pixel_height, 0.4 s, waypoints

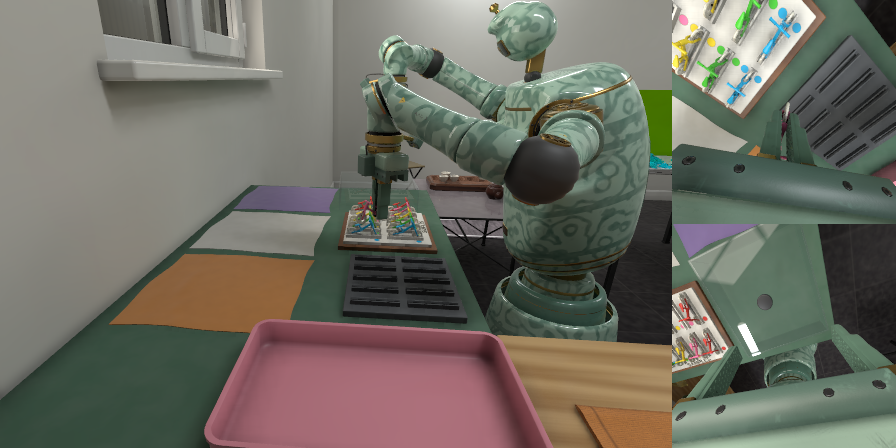R 162 148 1156, 0 100 0, 18 0 98, 110. L 88 246 732, 0 100 1, 37 1 -93, 8. Base. Camera 346, 0 35 94, 100 -1 0

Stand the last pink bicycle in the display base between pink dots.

R391132198500500500500 L375204103503447500498 B500500500
